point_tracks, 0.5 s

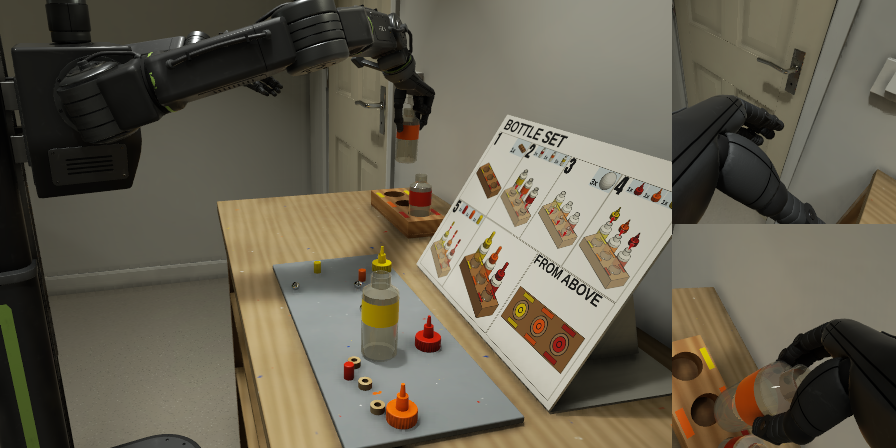R 154 -206 1182, 0 95 32, 75 -21 63, 39, tips 13 10 105, 20 61 105, 5 60 105, -8 35 48, -18 34 43. L -169 -349 1470, 75 67 -5, -33 31 -89, 81, tips 13 10 103, 18 -89 104, 3 -90 105, -11 -90 102, -24 -88 86. Base. Camera 406, 0 -94 -33
0: (411.6, 64.2, 1.143)
1: (399.6, 125.5, 1.163)
2: (418.5, 122.6, 1.200)
3: (0.013, 0.010, 0.105)
4: (0.020, 0.061, 0.105)
5: (0.005, 0.060, 0.105)
6: (-0.008, 0.035, 0.048)
7: (-0.018, 0.034, 0.043)
10: (235.3, 57.9, 1.475)
11: (260.8, 90.1, 1.425)
12: (277.7, 86.2, 1.515)
13: (0.013, 0.010, 0.103)
14: (0.018, -0.089, 0.104)
15: (0.003, -0.090, 0.105)
16: (-0.011, -0.090, 0.102)
17: (-0.024, -0.088, 0.086)
base: (0.000, 0.000, 0.000)

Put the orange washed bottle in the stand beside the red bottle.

0: (409.2, 106.7, 1.187)
1: (400.5, 164.5, 1.213)
2: (414.1, 161.4, 1.240)
3: (0.013, 0.030, 0.102)
4: (0.019, 0.052, 0.103)
5: (0.005, 0.050, 0.102)
6: (-0.008, 0.034, 0.048)
7: (-0.018, 0.034, 0.044)
10: (235.4, 57.7, 1.475)
11: (260.9, 90.0, 1.424)
12: (277.8, 86.1, 1.514)
